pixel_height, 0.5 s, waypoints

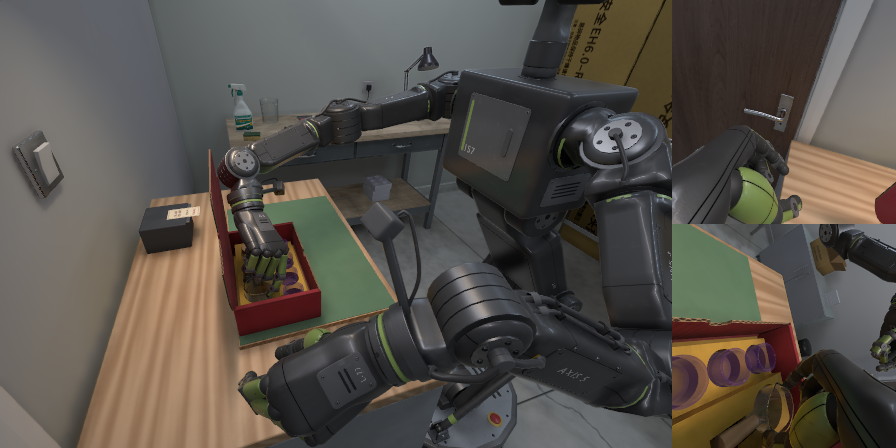R -139 428 448, -26 91 -33, 80 0 -61, 31, tips 15 16 124, 15 78 125, 7 45 62, -10 42 56, -22 42 51. L -68 318 207, -54 67 51, 69 0 73, 14, tips 15 -26 124, 15 -67 125, 6 -44 75, -10 -40 66, -21 -39 59. Base. Camera 502, 1 54 84, 100 -2 0

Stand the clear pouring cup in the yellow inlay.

R258285069500500500485t500523495i503476495m500500500r500501500l500500500 L268365184500500500501t500500501i500500500m500500500r500500500l500500500
